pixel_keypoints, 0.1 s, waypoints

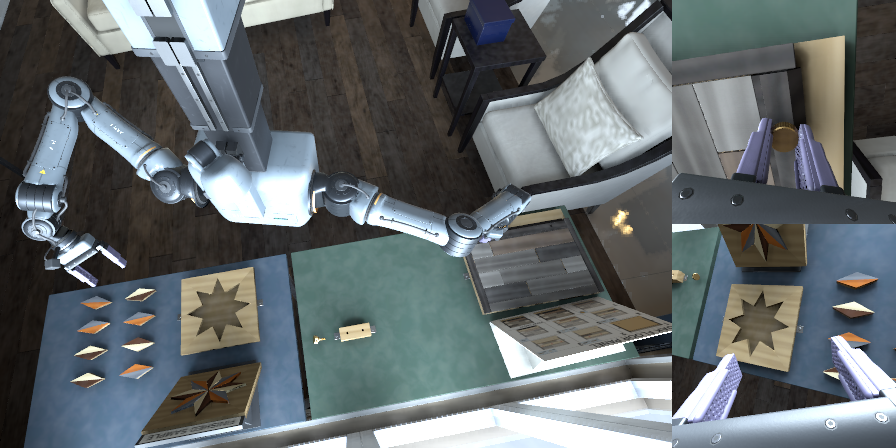R -682 143 1046, 45 69 57, -84 54 2, 94. L 570 45 1355, 3 41 91, 15 -90 40, 26. Base. Camera 1331, -4 -41 -91

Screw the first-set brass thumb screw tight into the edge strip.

R237531500288555500256585500 L657497500645513496646519504 B500500500
